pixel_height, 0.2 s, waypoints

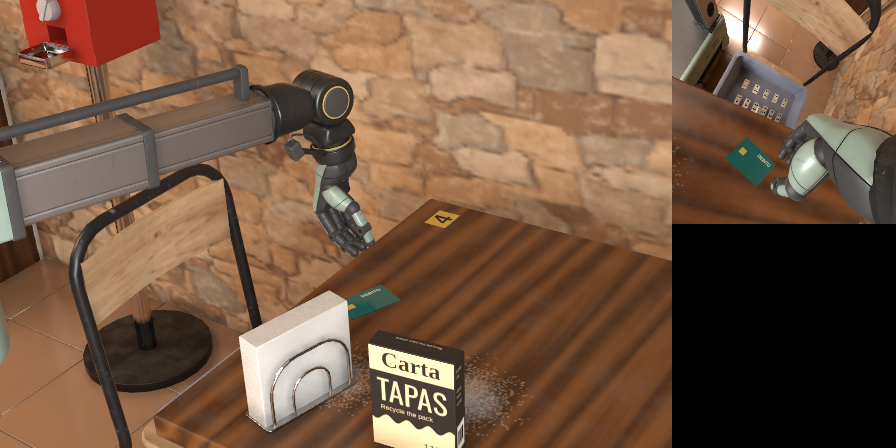R -15 788 1373, 51 75 -42, -45 65 62, 28, tips 15 25 124, 21 68 125, 4 67 125, -13 68 122. Camera 867, -3 48 88, 100 7 0

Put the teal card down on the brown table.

R352222114513505505519t500489500i500511500m500511500r500511500
